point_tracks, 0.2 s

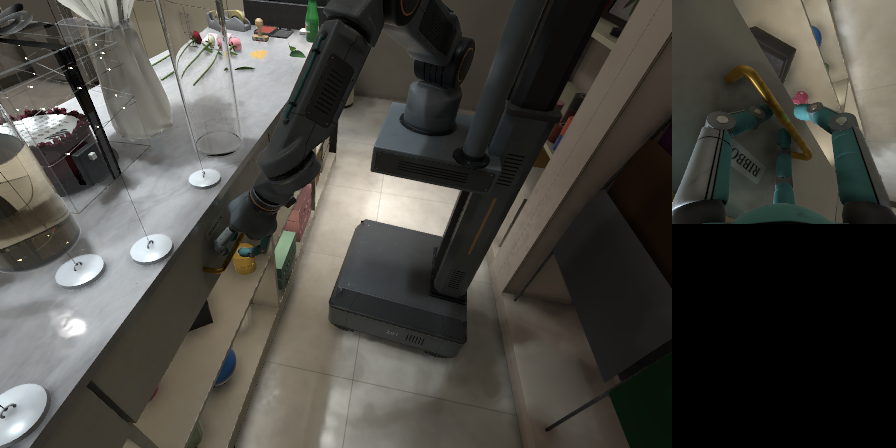R -207 44 686, -53 55 64, 25 82 -51, 28, tips 0 -23 147, 19 11 147, -19 11 147. Camera 559, 5 -73 -68
0: (256.1, 210.4, 0.609)
1: (232.4, 234.5, 0.698)
2: (234.6, 254.8, 0.674)
3: (0.000, -0.023, 0.147)
4: (0.019, 0.011, 0.147)
5: (-0.019, 0.011, 0.147)

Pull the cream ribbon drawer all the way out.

0: (255.9, 210.9, 0.611)
1: (232.4, 236.9, 0.697)
2: (234.2, 253.0, 0.678)
3: (0.000, -0.018, 0.147)
4: (0.014, 0.008, 0.147)
5: (-0.014, 0.008, 0.147)
